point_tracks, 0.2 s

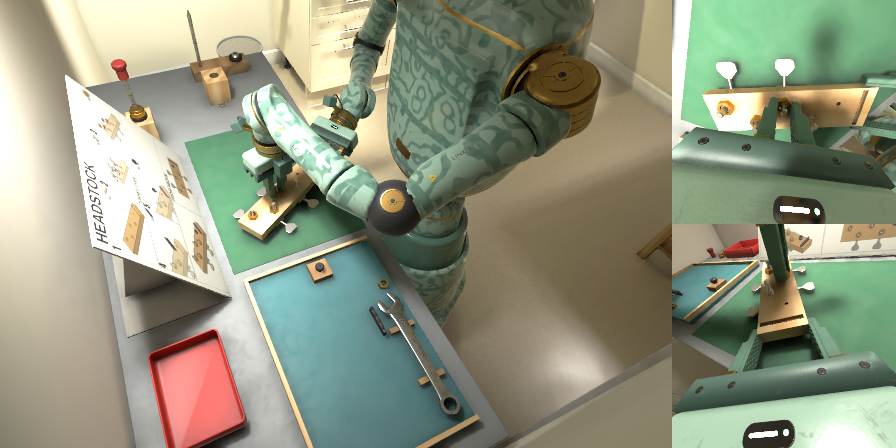R -56 -134 1017, -52 82 -23, -84 -45 30, 63. L -131 -77 934, -4 61 79, 74 -51 43, 18. Base. Camera 751, 5 -61 -79
0: (337.8, 127.3, 1.044)
1: (326.0, 173.6, 1.004)
2: (297.1, 159.1, 1.029)
10: (270.7, 146.4, 0.839)
11: (281.9, 183.6, 0.942)
12: (267.8, 191.9, 0.925)
base: (0.000, 0.000, 0.000)

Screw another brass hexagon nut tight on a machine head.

0: (337.8, 127.3, 1.045)
1: (324.4, 172.7, 1.006)
2: (298.9, 160.1, 1.028)
10: (270.5, 146.4, 0.839)
11: (283.5, 182.6, 0.944)
12: (265.7, 193.1, 0.924)
